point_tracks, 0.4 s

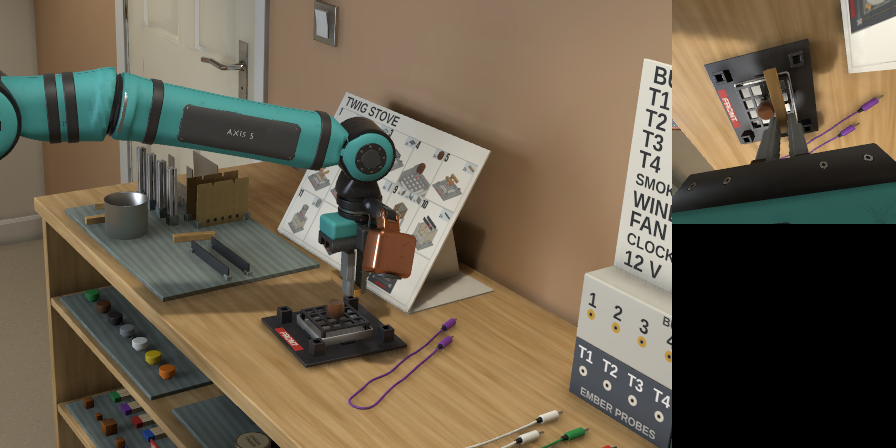R 29 97 1701, -5 93 37, 89 -13 44, 12. Base. Camera 795, 4 -93 -36
0: (357.5, 213.5, 1.657)
1: (344.4, 286.7, 1.694)
2: (362.2, 283.5, 1.708)
base: (0.000, 0.000, 0.000)

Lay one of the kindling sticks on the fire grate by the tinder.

0: (362.4, 226.7, 1.649)
1: (352.9, 299.4, 1.688)
2: (364.2, 297.4, 1.697)
